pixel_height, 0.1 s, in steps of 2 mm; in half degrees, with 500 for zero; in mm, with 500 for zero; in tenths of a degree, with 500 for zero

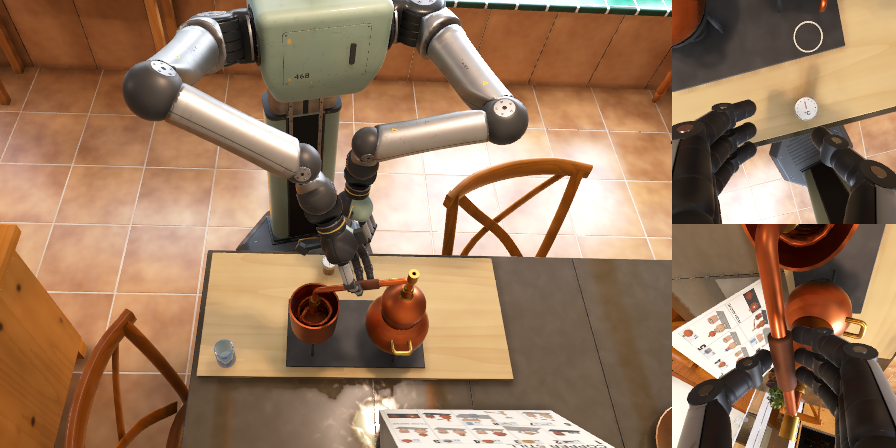R 106 1083 592, 41 84 -35, 13 33 94, 19, tips 0 -20 145, 23 16 146, 0 17 146, -23 18 147. L 95 1222 793, -8 96 -27, -95 1 32, 52, tips 0 35 145, 23 -34 147, 0 -34 147, -23 -34 146. Base. Camera 2164, 4 82 56, 100 -5 0

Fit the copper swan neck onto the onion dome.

R357282540500500500501t500501499i500501499m500501499r500501499 L337244456510497496505t500504500i500498500m500498500r500497500 B500500500
